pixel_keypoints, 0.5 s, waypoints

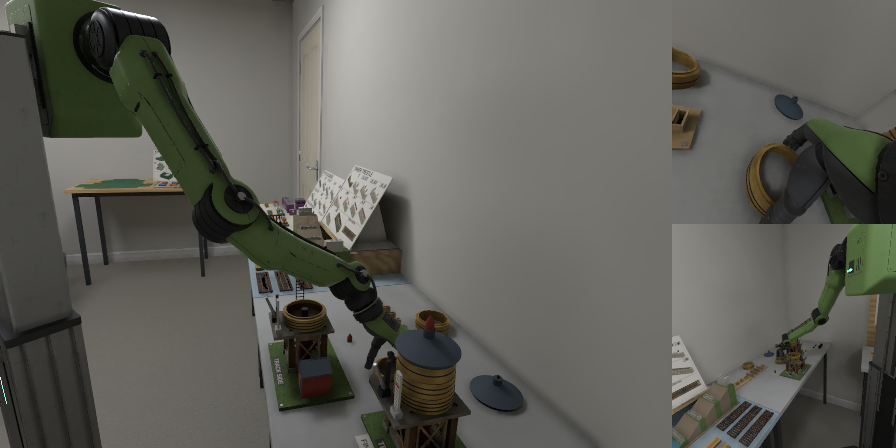R 127 312 783, -2 97 26, 94 11 -33, 96, tips 15 -12 123, 24 105 124, 7 106 125, -10 40 66. Base. Camera 524, 3 -97 -26

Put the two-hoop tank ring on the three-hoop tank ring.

R562641500534707498583725502t500510502i500495501m500495500r500500500 B500500500
